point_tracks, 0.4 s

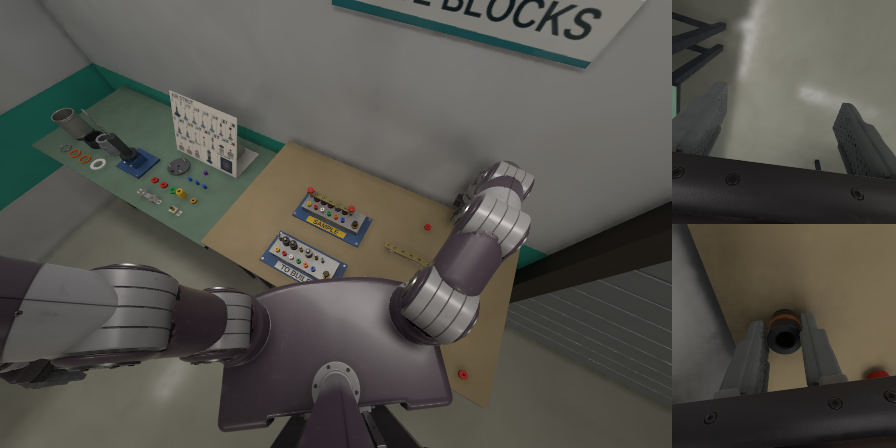R 480 -28 958, 0 47 89, -48 78 -41, 30. L -492 251 492, 1 46 89, -37 83 -43, 94. Base. Camera 862, 0 -46 -89
0: (470.4, 199.5, 0.852)
1: (457.2, 211.3, 0.969)
2: (453.7, 221.0, 0.948)
10: (28.0, 345.1, 0.386)
11: (71.6, 376.3, 0.468)
12: (115.9, 318.0, 0.516)
base: (0.000, 0.000, 0.000)

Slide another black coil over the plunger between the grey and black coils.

0: (470.8, 199.1, 0.850)
1: (456.5, 213.9, 0.960)
2: (455.2, 217.7, 0.952)
10: (27.8, 345.3, 0.385)
11: (71.6, 376.4, 0.468)
12: (115.8, 318.1, 0.516)
